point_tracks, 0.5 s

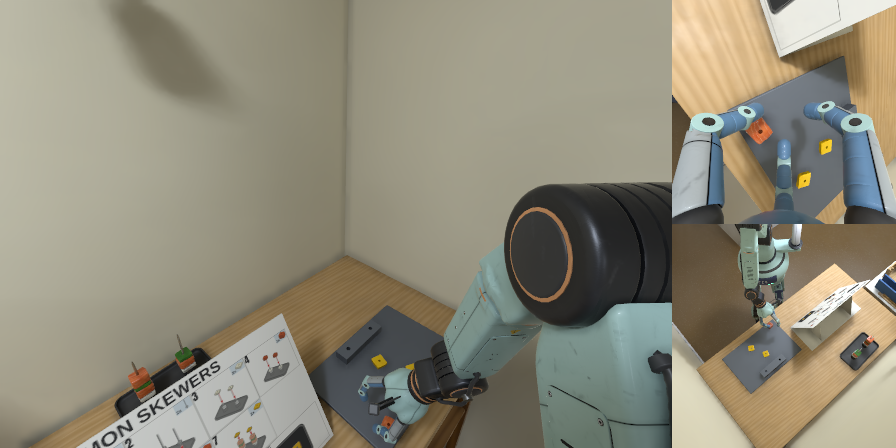R 89 394 660, -43 64 63, 9 -67 74, 52, tips 0 -34 147, 29 17 147, -29 17 146. Base. Camera 738, 0 -88 -47
0: (409.8, 390.9, 0.584)
1: (377.1, 427.2, 0.633)
2: (376.7, 389.7, 0.686)
3: (0.000, -0.034, 0.147)
4: (0.029, 0.017, 0.147)
5: (-0.029, 0.017, 0.146)
base: (0.000, 0.000, 0.000)

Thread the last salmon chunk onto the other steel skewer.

0: (417.7, 396.8, 0.591)
1: (385.0, 432.3, 0.641)
2: (383.9, 394.7, 0.694)
4: (0.030, 0.017, 0.147)
